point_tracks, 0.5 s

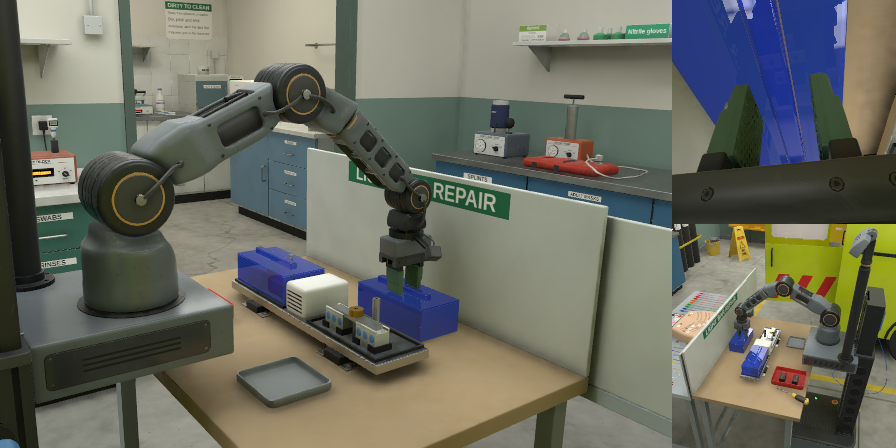R 139 124 1339, -2 97 24, -81 13 -57, 37. Base. Camera 513, 2 -97 -23
0: (405.4, 226.6, 1.310)
1: (413.3, 281.0, 1.356)
2: (392.4, 286.1, 1.323)
base: (0.000, 0.000, 0.000)

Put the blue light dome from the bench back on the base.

0: (405.3, 226.9, 1.310)
1: (408.4, 282.4, 1.348)
2: (397.4, 285.1, 1.331)
